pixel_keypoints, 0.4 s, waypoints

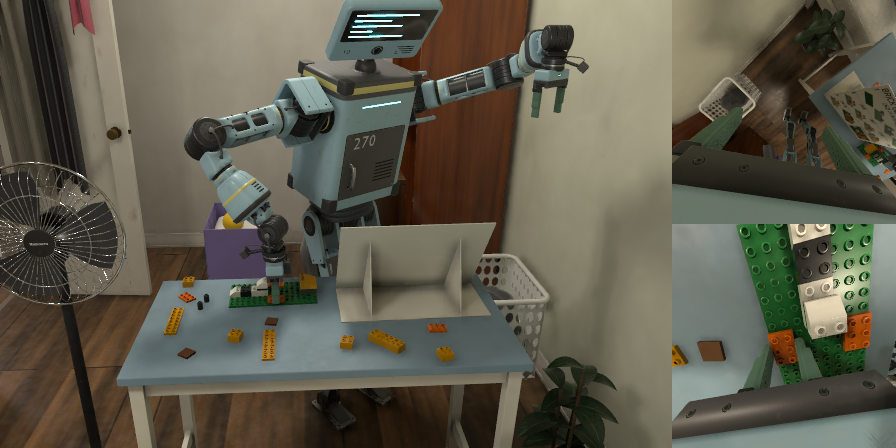R -174 209 1625, 0 93 38, -11 -37 92, 31. L 628 -337 1671, 0 93 38, -77 24 -59, 110. Base. Camera 828, 0 -93 -38

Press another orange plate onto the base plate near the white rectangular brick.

R438550500439614496439597504 L714269500 B500500500
